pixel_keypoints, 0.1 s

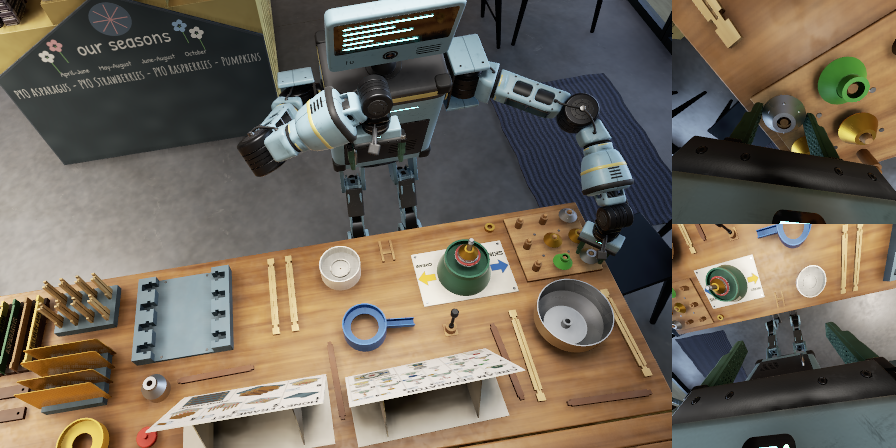R 102 -160 1276, 9 56 83, -98 17 -1, 110. L 792 96 1589, 9 56 83, -81 -44 38, 57. Base. Camera 1469, -8 -56 -83

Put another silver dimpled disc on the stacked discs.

R538352500 L764505483739530483761545485 B500500500
